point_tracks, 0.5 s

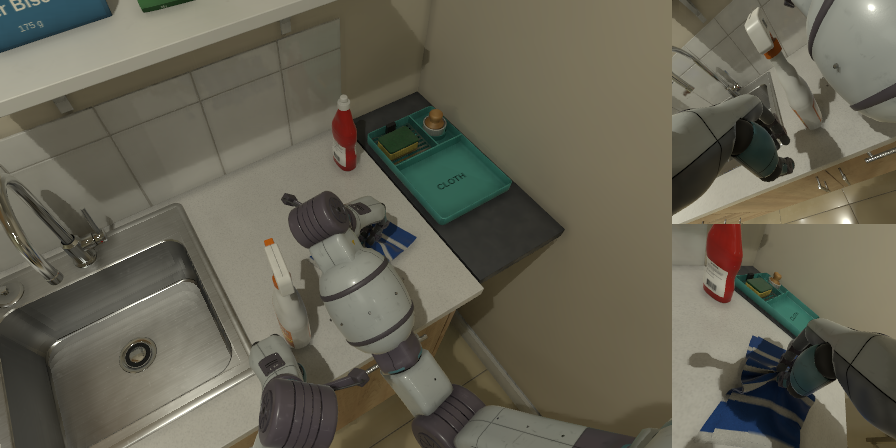R 60 32 1033, 8 54 84, 75 -58 31, 0, tips 23 53 151, 30 70 154, 6 68 153. L -91 279 820, 3 57 82, 58 66 -48, 25, tips 21 -35 153, 30 -80 155, 6 -81 154. Base. Camera 934, -3 -57 -82
0: (360.1, 206.9, 0.932)
1: (358.4, 239.7, 1.030)
2: (364.9, 234.4, 1.036)
3: (0.023, 0.053, 0.151)
4: (0.030, 0.070, 0.154)
5: (0.006, 0.068, 0.153)
10: (275.1, 356.8, 0.722)
11: (290.8, 389.1, 0.810)
12: (277.8, 368.6, 0.831)
13: (0.021, -0.035, 0.153)
14: (0.030, -0.080, 0.155)
15: (0.006, -0.081, 0.154)
base: (0.000, 0.000, 0.000)

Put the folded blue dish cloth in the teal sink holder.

0: (384.5, 176.3, 0.948)
1: (384.2, 208.7, 1.050)
2: (390.5, 203.2, 1.054)
3: (0.024, 0.066, 0.145)
4: (0.029, 0.057, 0.149)
5: (0.007, 0.065, 0.152)
10: (275.5, 356.4, 0.722)
11: (291.1, 388.8, 0.810)
12: (278.1, 368.3, 0.832)
13: (0.021, -0.036, 0.153)
14: (0.029, -0.081, 0.155)
15: (0.006, -0.080, 0.154)
